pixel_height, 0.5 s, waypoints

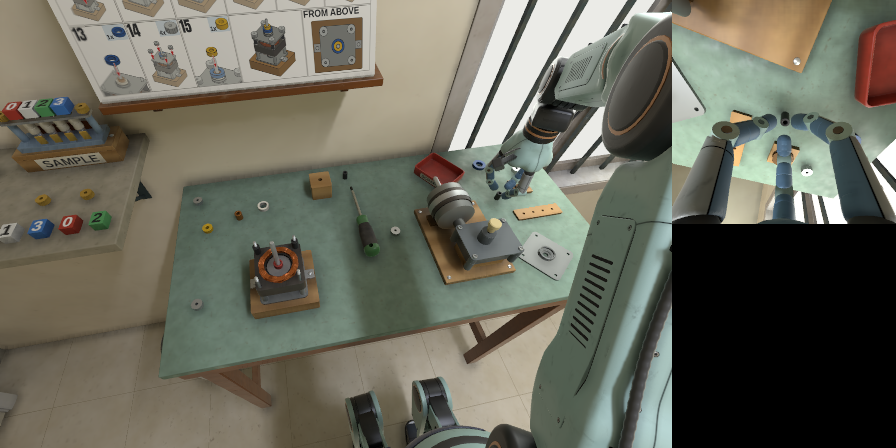R 389 531 487, 0 100 -1, -1 1 100, 20, tips 0 -18 147, 16 9 147, -16 9 147. Base. Camera 571, 0 81 59, 100 0 0

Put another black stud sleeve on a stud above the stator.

R500192021t500500500i500500500m500500500
